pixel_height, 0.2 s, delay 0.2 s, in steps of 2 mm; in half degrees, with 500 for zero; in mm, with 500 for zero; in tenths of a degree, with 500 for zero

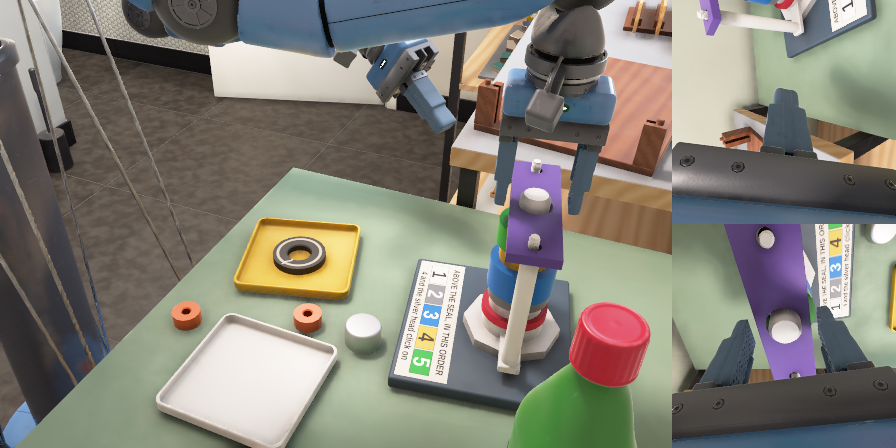R 202 365 563, 0 100 1, -97 0 25, 61. L 138 398 794, 54 56 -62, -37 83 42, 0. Base. Camera 1418, -1 58 81, 100 1 0

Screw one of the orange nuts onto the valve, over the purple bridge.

R498141545499489496487 L441120510 B500500500
